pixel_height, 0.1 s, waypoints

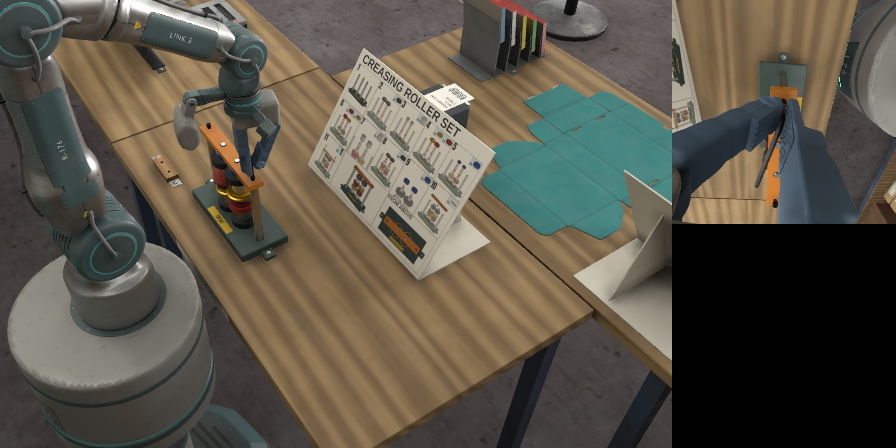R -163 892 1029, 0 100 -1, -94 -1 -35, 4. Base. Camera 1111, 0 71 70, 100 0 0

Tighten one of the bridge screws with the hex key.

R249165218500469500496 B500501500
